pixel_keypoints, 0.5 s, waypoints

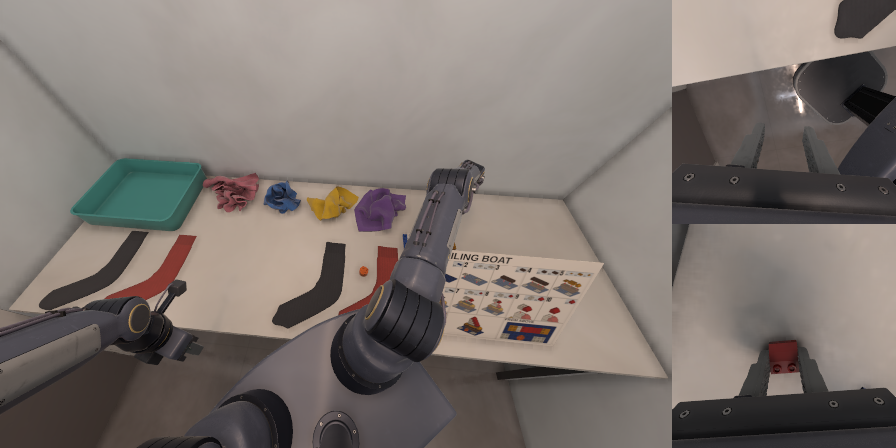R 460 -49 1006, 0 58 82, 48 71 -51, 31. L -341 278 551, 0 58 82, 94 28 -20, 44. Base. Head -33 55. Camera 812, 0 -58 -82

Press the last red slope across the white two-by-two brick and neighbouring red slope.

R623446479609474474612478489 L320663500 B500500500 E500500
